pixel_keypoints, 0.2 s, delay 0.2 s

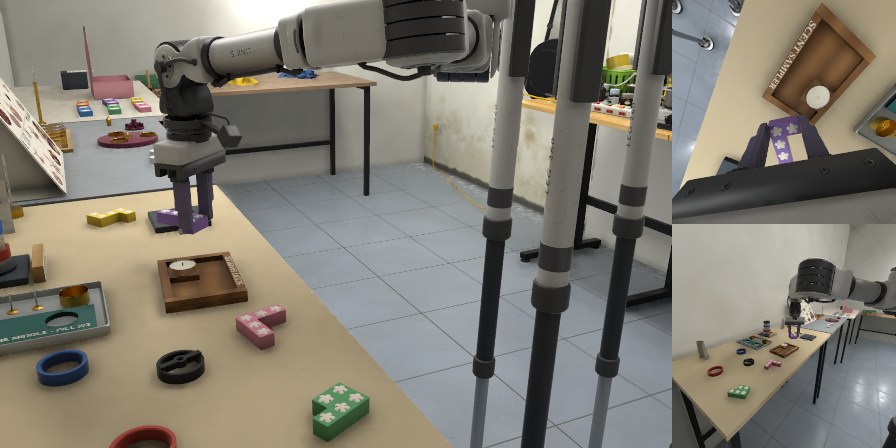R -211 -12 970, 0 94 33, -40 31 -86, 41. Base. Camera 392, -1 -94 -33

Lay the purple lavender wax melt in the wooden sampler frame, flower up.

R369381483374490483375508483 B500500500
